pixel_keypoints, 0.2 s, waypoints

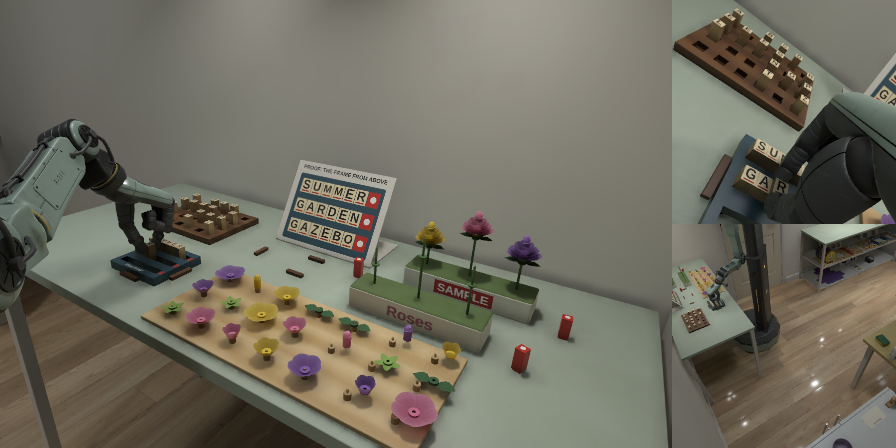R -390 40 924, -3 92 39, 60 -30 74, 2, tips 19 40 148, 21 70 150, 8 54 76, -13 52 67. Camera 445, 3 -93 -38

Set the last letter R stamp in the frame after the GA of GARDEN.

R306451503311532505318529500t502514495i503486495m500500500r500500500
